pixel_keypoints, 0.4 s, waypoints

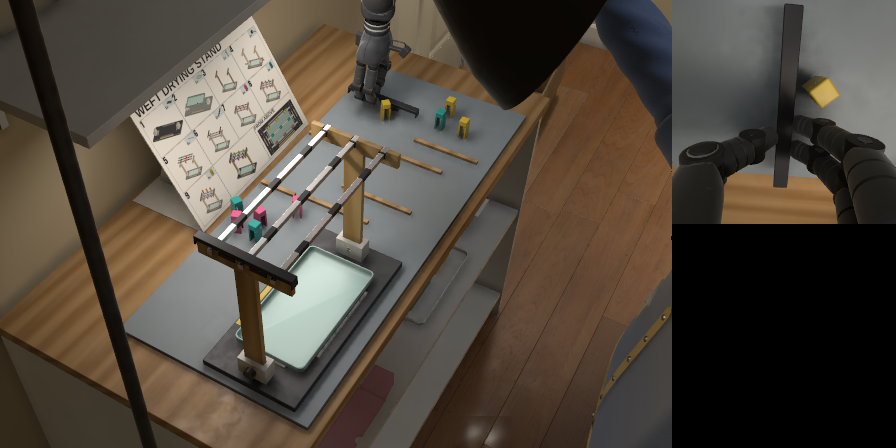R 88 -319 2096, -2 70 72, -49 62 -61, 11, tips 0 -17 176, 15 16 178, -15 16 178. Base. Camera 1318, 0 -70 -71

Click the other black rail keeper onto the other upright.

R546214465537271468534278471t500523489i500482492m500481492 B500500500
